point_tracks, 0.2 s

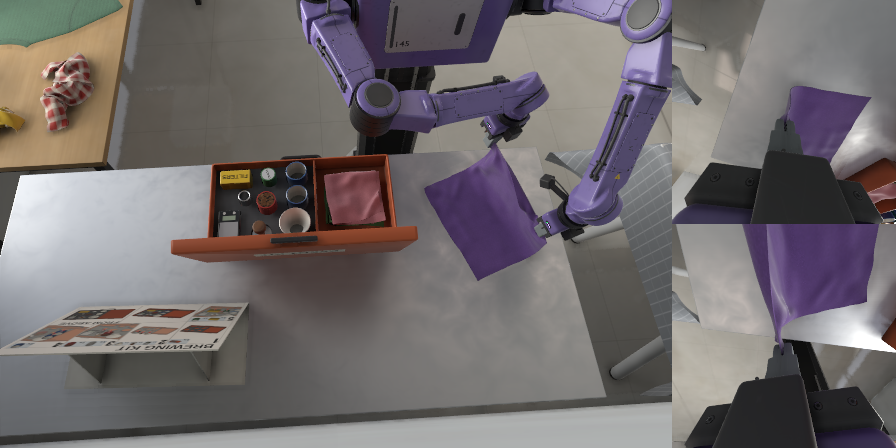R 399 -216 1166, -4 30 95, -92 37 -15, 2. L 499 14 1091, -6 27 96, -92 36 -16, 2. Base. Camera 1111, -1 -40 -92
0: (508.1, 114.6, 1.052)
1: (493.1, 137.8, 1.168)
2: (485.8, 140.7, 1.164)
10: (569.4, 214.1, 0.976)
11: (537.8, 230.3, 1.089)
12: (545.7, 227.0, 1.093)
base: (0.000, 0.000, 0.000)

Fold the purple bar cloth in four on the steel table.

0: (505.6, 117.0, 1.050)
1: (490.8, 139.8, 1.167)
2: (484.1, 142.4, 1.164)
10: (566.7, 216.2, 0.974)
11: (536.6, 232.0, 1.088)
12: (543.7, 228.9, 1.091)
